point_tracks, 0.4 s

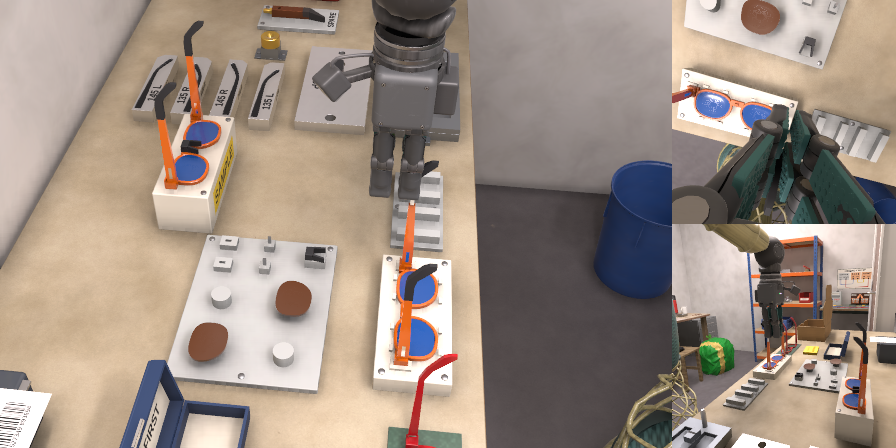R 62 -47 819, -2 73 69, 10 -68 73, 6. Camera 684, 2 -73 -69
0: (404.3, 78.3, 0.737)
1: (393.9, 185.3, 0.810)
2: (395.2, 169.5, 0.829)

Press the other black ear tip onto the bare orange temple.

0: (404.6, 83.4, 0.740)
1: (394.2, 187.7, 0.815)
2: (395.2, 175.3, 0.830)
